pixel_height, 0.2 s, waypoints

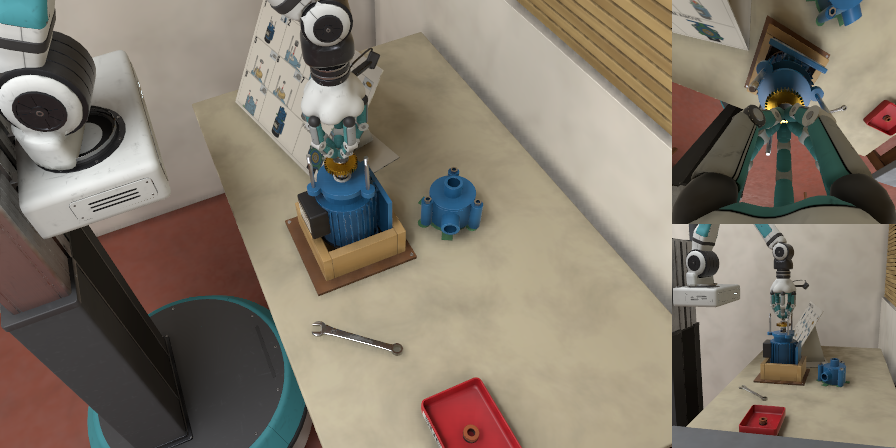R -54 705 725, 0 100 0, -10 0 -100, 8, tips 0 -12 147, 12 -4 147, 7 10 147, -7 9 147, -12 -4 147. Base. Camera 973, -6 78 62, 100 8 0

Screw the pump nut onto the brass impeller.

R338145268500447500497t500501499i498501499m499499500r501499499l502501499
